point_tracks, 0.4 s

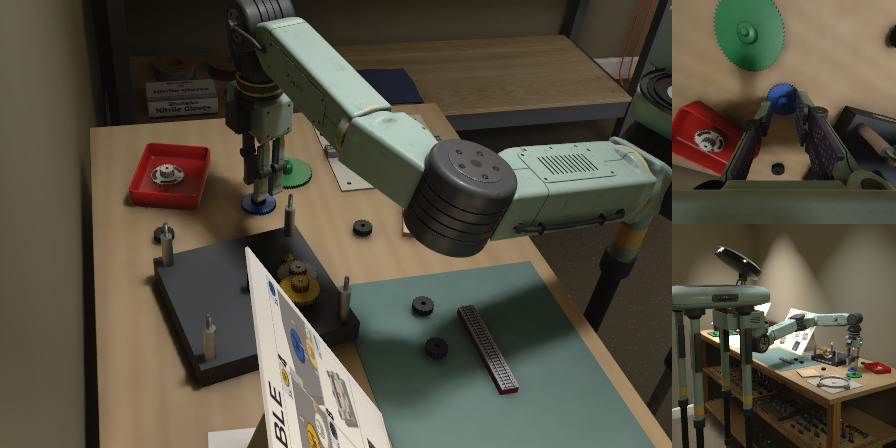R -112 -65 1108, -7 77 63, 65 52 -56, 30. Base. Camera 703, 7 -77 -63
0: (258.8, 106.5, 1.033)
1: (248.2, 169.8, 1.122)
2: (268.5, 186.5, 1.094)
base: (0.000, 0.000, 0.000)

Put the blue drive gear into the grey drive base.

0: (257.9, 121.4, 1.048)
1: (247.6, 182.8, 1.138)
2: (267.6, 199.4, 1.109)
